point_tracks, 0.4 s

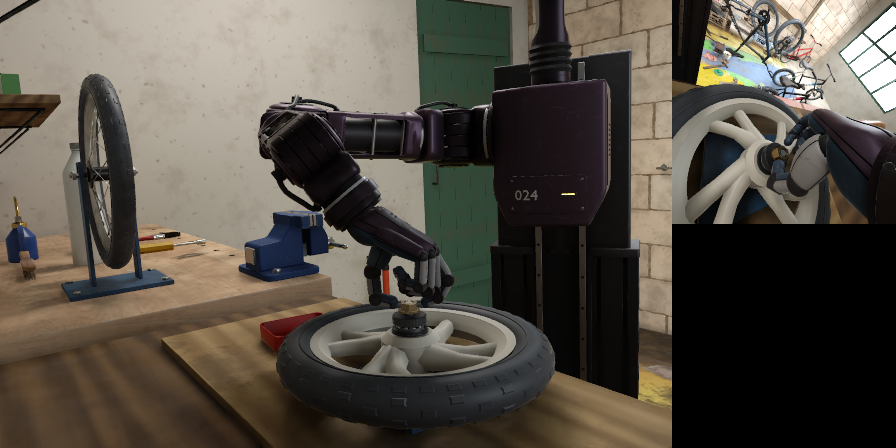R 79 93 585, 6 99 13, 98 -4 -17, 13, tips 14 21 91, 14 58 91, 5 36 63, -8 34 56, -18 33 50. Base. Camera 278, -6 -99 -12
0: (403.3, 197.9, 0.570)
1: (393.1, 309.2, 0.588)
2: (424.3, 308.8, 0.582)
3: (0.014, 0.021, 0.091)
4: (0.014, 0.058, 0.091)
5: (0.005, 0.036, 0.063)
6: (-0.008, 0.034, 0.056)
7: (-0.018, 0.033, 0.050)
base: (0.000, 0.000, 0.000)

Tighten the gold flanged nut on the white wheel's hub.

0: (404.6, 197.6, 0.570)
1: (394.1, 309.3, 0.586)
2: (425.3, 307.9, 0.584)
5: (0.005, 0.036, 0.062)
6: (-0.008, 0.033, 0.056)
